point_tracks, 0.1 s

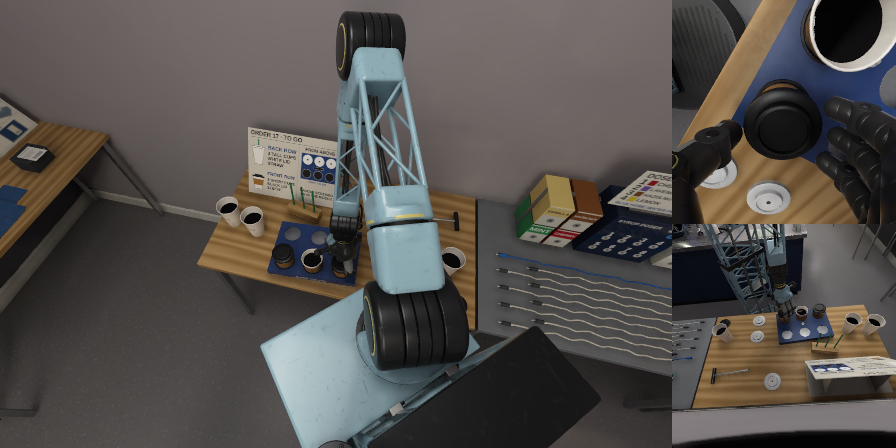R 23 133 1159, -1 50 86, -34 -82 47, 83, tips 0 -53 176, 30 45 178, 0 53 179, -30 45 178. Base. Camera 1176, 0 -54 -84
0: (342.1, 244.4, 1.055)
1: (346.0, 271.0, 1.135)
2: (336.4, 247.0, 1.183)
3: (0.000, -0.053, 0.176)
4: (0.030, 0.045, 0.178)
5: (0.000, 0.053, 0.179)
6: (-0.030, 0.045, 0.178)
base: (0.000, 0.000, 0.000)

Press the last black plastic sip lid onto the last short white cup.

0: (342.8, 241.4, 1.036)
1: (346.0, 267.3, 1.119)
2: (337.5, 245.7, 1.162)
3: (0.000, -0.049, 0.176)
5: (0.000, 0.046, 0.178)
